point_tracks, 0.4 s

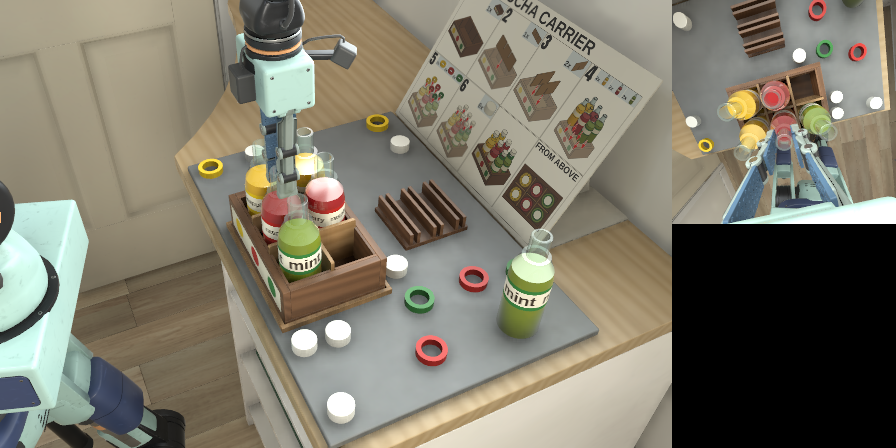R -71 -64 888, -1 73 68, 43 62 -66, 25. Base. Camera 738, 0 -73 -68
0: (275.4, 93.7, 0.806)
1: (273.6, 163.6, 0.903)
2: (286.7, 183.5, 0.873)
base: (0.000, 0.000, 0.000)

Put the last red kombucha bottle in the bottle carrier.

0: (275.3, 93.8, 0.806)
1: (271.1, 160.0, 0.908)
2: (289.2, 187.5, 0.867)
